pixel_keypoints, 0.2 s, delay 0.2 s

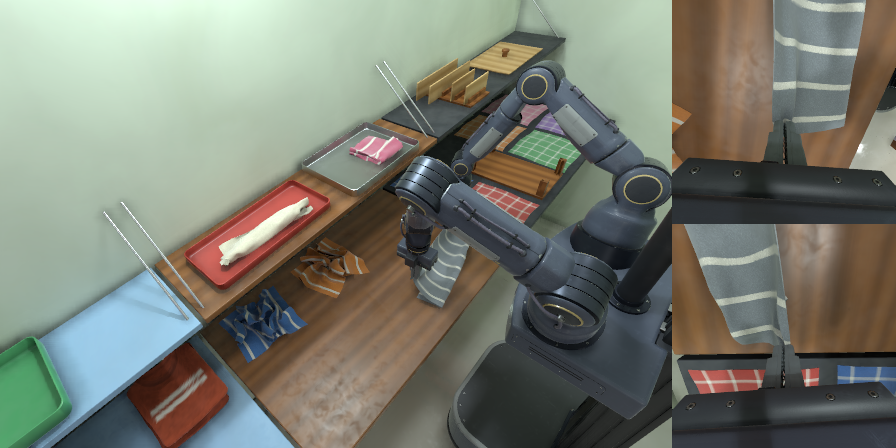R 425 -32 1333, 10 72 68, -76 -38 52, 2. L 247 154 1160, 10 72 69, 78 37 -50, 2. Base. Camera 1013, -10 -72 -69

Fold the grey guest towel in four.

R627440479624482483620480479 L583527480582570483579567479 B500500500
